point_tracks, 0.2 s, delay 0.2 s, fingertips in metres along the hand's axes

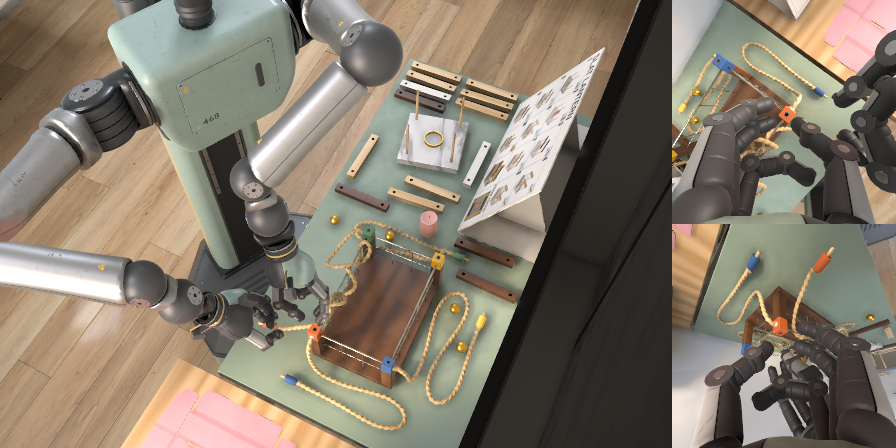R -120 190 1370, 59 26 76, -31 -80 52, 23, tips 0 -21 145, 23 24 147, 0 19 146, -23 -21 97. L -54 168 1379, 28 79 55, -96 23 15, 16, tips 0 17 145, 23 -20 147, 0 -16 146, -23 22 98. Base. Camera 1442, -6 -52 -85
0: (227.3, 312.3, 1.278)
1: (274.9, 332.6, 1.359)
2: (268.9, 313.2, 1.381)
3 thumb: (0.000, -0.021, 0.145)
4 index: (0.023, 0.024, 0.147)
5 middle: (0.000, 0.019, 0.146)
6 ring: (-0.023, -0.021, 0.097)
10: (287.1, 263.1, 1.314)
11: (297.9, 312.8, 1.382)
12: (315.7, 308.8, 1.376)
13 thumb: (0.000, 0.017, 0.145)
14 index: (0.023, -0.020, 0.147)
15 middle: (0.000, -0.016, 0.146)
16 ring: (-0.023, 0.022, 0.098)
base: (0.000, 0.000, 0.000)

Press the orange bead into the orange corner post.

0: (227.8, 312.9, 1.278)
1: (275.4, 333.3, 1.359)
2: (269.3, 313.7, 1.381)
4 index: (0.023, 0.025, 0.147)
5 middle: (0.000, 0.020, 0.147)
6 ring: (-0.023, -0.021, 0.098)
10: (304.6, 283.2, 1.263)
11: (301.7, 313.3, 1.365)
12: (319.9, 311.8, 1.364)
13 thumb: (0.000, 0.016, 0.145)
15 middle: (0.000, -0.016, 0.147)
